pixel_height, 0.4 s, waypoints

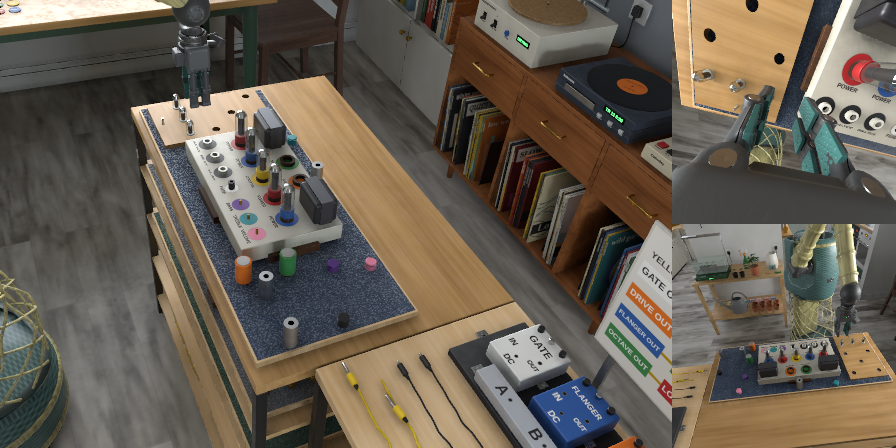R -268 939 1492, 1 100 0, 43 -1 -90, 36. Base. Camera 1096, 6 67 74, 100 -8 0

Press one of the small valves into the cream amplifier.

R188109100500500500500 B500500500
